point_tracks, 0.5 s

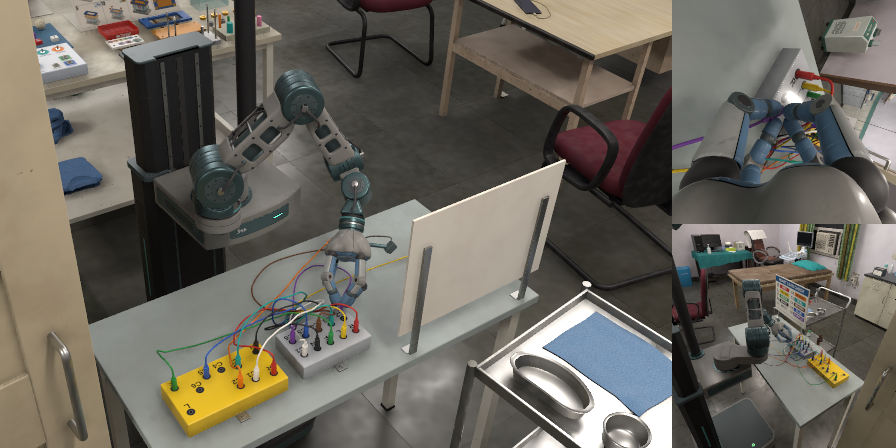R 12 171 1819, -14 96 -23, -74 -25 -63, 10, tips 0 -18 156, 11 0 154, 0 12 154, -17 0 156. Base. Camera 1289, 5 -80 -60
0: (347.5, 247.1, 1.847)
1: (345.3, 299.8, 1.829)
2: (335.5, 297.2, 1.810)
3: (0.000, -0.018, 0.156)
4: (0.011, 0.000, 0.154)
5: (0.000, 0.012, 0.154)
6: (-0.017, 0.000, 0.156)
base: (0.000, 0.000, 0.000)

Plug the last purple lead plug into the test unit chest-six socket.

0: (347.5, 247.3, 1.847)
1: (345.7, 300.1, 1.829)
2: (335.3, 297.3, 1.809)
3: (0.000, -0.017, 0.156)
4: (0.015, 0.000, 0.156)
5: (0.000, 0.015, 0.156)
6: (-0.016, 0.000, 0.155)
